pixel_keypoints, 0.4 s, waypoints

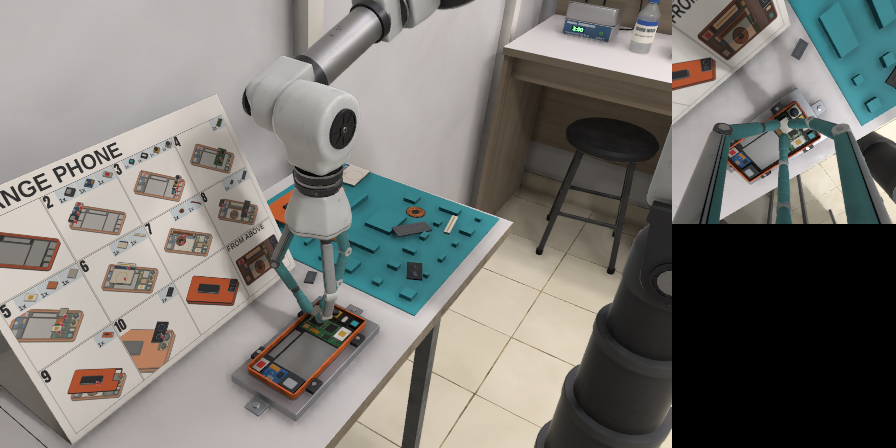R -26 120 850, -2 82 57, 98 13 -15, 15, tips 0 -13 199, 12 6 199, -13 7 199. Base. Camera 626, 3 -83 -56

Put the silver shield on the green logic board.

R485537501474631505487634508t500504499i493497498m508496498 B500500500
